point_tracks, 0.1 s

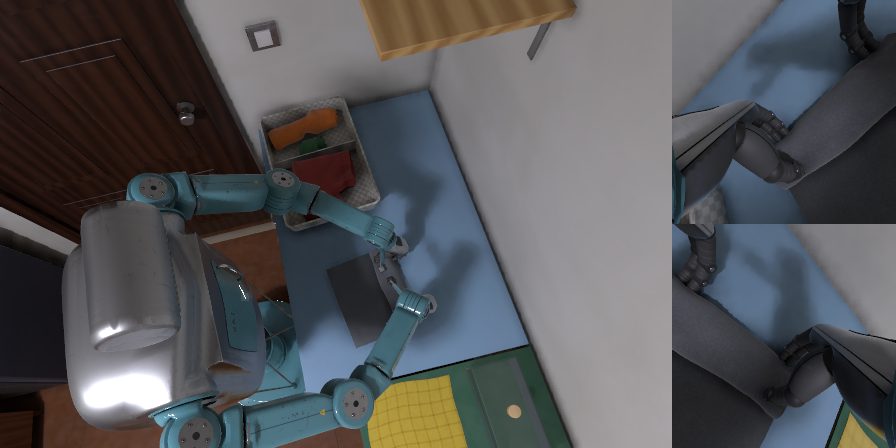R 222 259 1192, -28 46 84, 91 -16 39, 48, tips 15 15 124, 21 78 125, 4 78 125. L 157 108 1259, -28 46 84, -91 16 -39, 48, tips 15 -15 124, 21 -78 125, 4 -78 125. Base. Camera 2044, -7 -37 -93
0: (429.5, 298.1, 1.091)
1: (400.4, 313.4, 1.178)
2: (419.4, 307.8, 1.205)
3: (0.015, 0.015, 0.124)
4: (0.021, 0.078, 0.125)
5: (0.004, 0.078, 0.125)
10: (401.4, 241.3, 1.158)
11: (375.8, 259.6, 1.246)
12: (394.3, 255.4, 1.272)
13: (0.015, -0.015, 0.124)
14: (0.021, -0.078, 0.125)
15: (0.004, -0.078, 0.125)
base: (0.000, 0.000, 0.000)

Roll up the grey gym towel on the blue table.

0: (429.1, 298.3, 1.092)
1: (400.4, 313.4, 1.180)
2: (418.7, 308.1, 1.205)
3: (0.015, 0.018, 0.124)
4: (0.021, 0.075, 0.125)
5: (0.004, 0.076, 0.125)
10: (401.4, 241.4, 1.158)
11: (376.2, 259.6, 1.246)
12: (393.9, 255.5, 1.272)
13: (0.015, -0.018, 0.124)
14: (0.021, -0.076, 0.125)
15: (0.004, -0.075, 0.125)
